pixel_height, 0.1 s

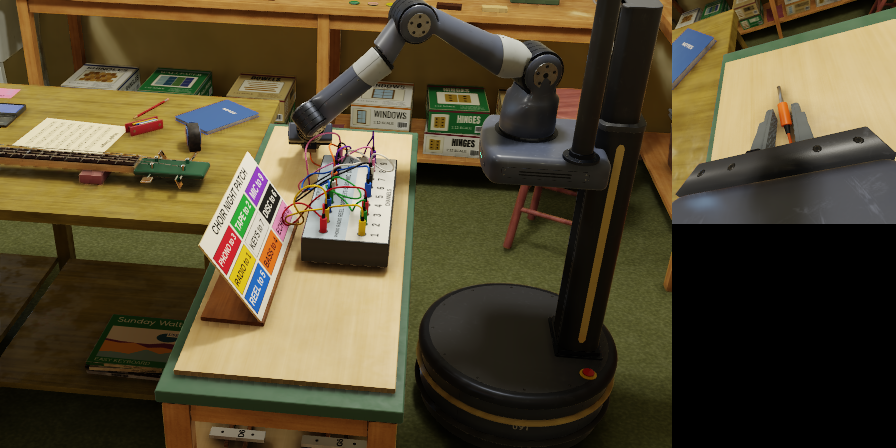R -44 970 2128, -1 64 77, 100 0 1, 24. Base. Camera 998, 1 49 87, 100 -2 0

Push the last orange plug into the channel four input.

R310144028500501500500
